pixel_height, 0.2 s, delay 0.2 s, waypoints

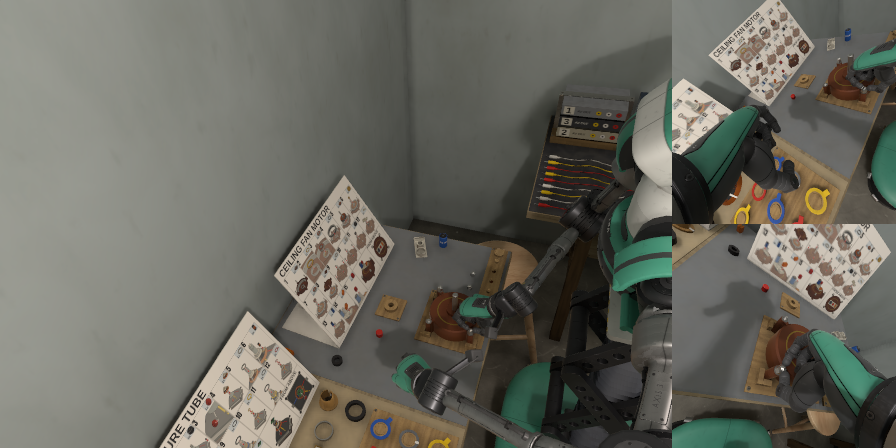R 202 1175 749, 0 100 -1, -78 1 62, 1, tips 15 35 106, 19 58 107, 6 44 64, -10 43 57, -22 42 52. L 55 1047 540, 16 98 8, 52 -1 -85, 31, tips 16 -15 107, 16 -78 108, 6 -44 75, -10 -40 66, -22 -39 59. Base. Camera 1235, -9 70 71, 99 13 0

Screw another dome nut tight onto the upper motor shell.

R469331058501418500504t500497500i500502500m500499501r500500499l500500500 L424384188500500500499t500501500i500500500m499500500r500499500l501500500 B500500500
